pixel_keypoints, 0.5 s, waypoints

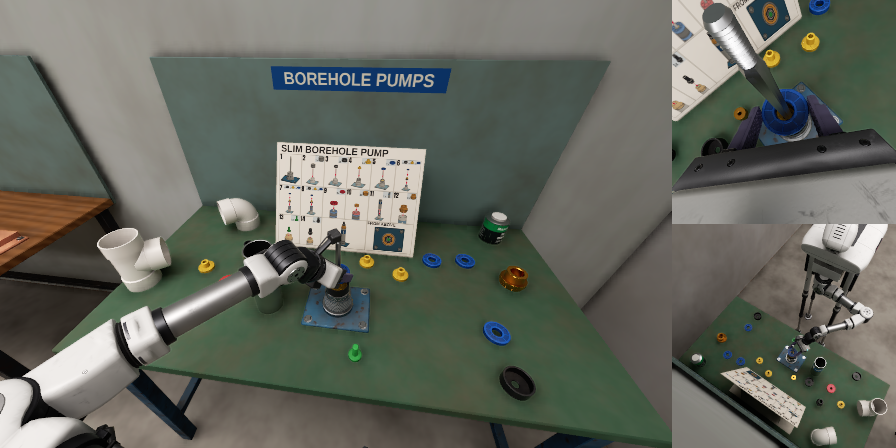R 4 123 670, 43 23 87, 79 37 -49, 63. Base. Head 5 36. Camera 649, 0 -81 -59

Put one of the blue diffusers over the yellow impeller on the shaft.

R477574529489569520511589528 B499500500 E497500
